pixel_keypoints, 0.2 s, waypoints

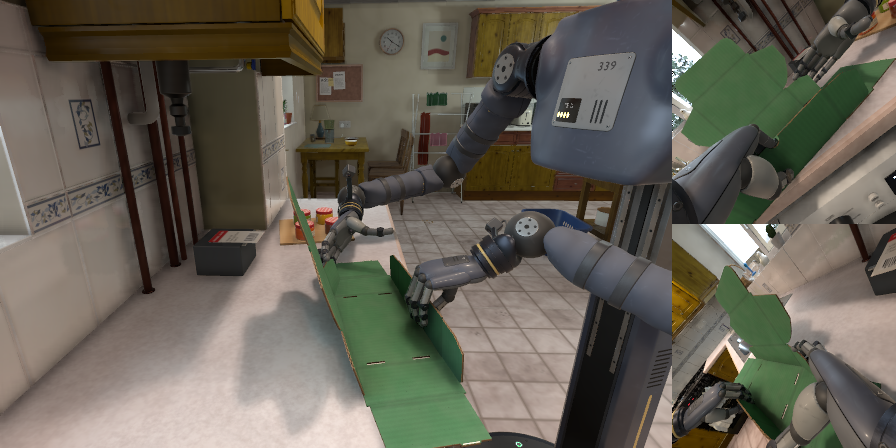R 59 53 812, 55 46 -69, -83 38 -40, 96, tips 15 -36 106, 25 132 106, 5 133 106, -12 131 104, -30 124 85. L 152 159 671, -26 91 32, 96 29 -3, 0, tips 15 -40 123, 20 -54 124, 4 -50 125, -12 -47 120, -27 -51 109. Base. Camera 1305, -1 -95 -32

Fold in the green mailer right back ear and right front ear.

R492502498545515495504560501t500500501i486499499m497490505r500500500l499501498 L604551507587642507576637507t504471486i499514494m501507496r500502499l500500500 B500500500
